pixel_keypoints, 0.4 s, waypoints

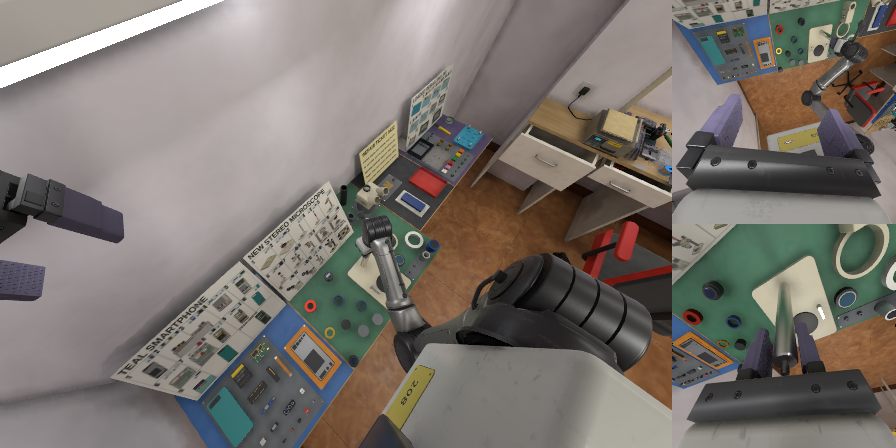R 119 95 810, 1 46 89, 87 -44 23, 31. L -277 29 229, 27 39 88, 82 -57 0, 94. Base. Camera 970, 0 -46 -89

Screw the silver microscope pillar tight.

R536516499528544495535529504 L071451500 B500500500
